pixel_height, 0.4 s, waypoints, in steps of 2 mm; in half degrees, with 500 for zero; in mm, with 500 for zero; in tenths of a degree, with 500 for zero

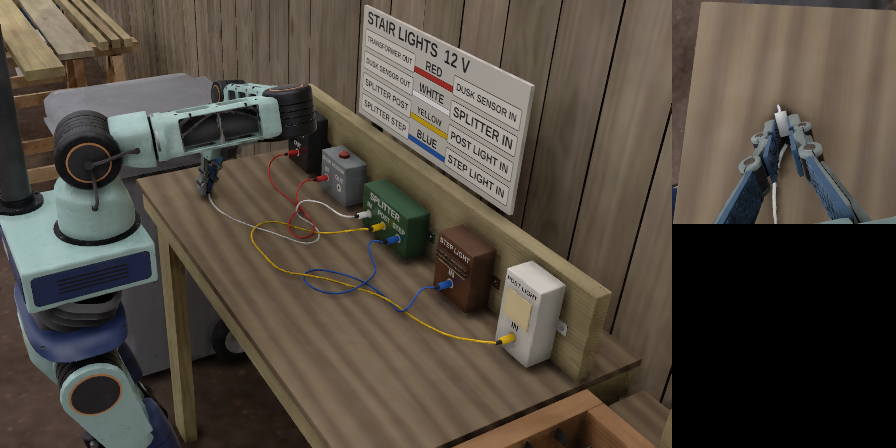R -288 911 1708, -27 94 22, 64 0 77, 13. Base. Camera 1778, 2 51 86, 100 -3 0

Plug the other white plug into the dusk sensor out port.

R222169457500534502487 B500500500
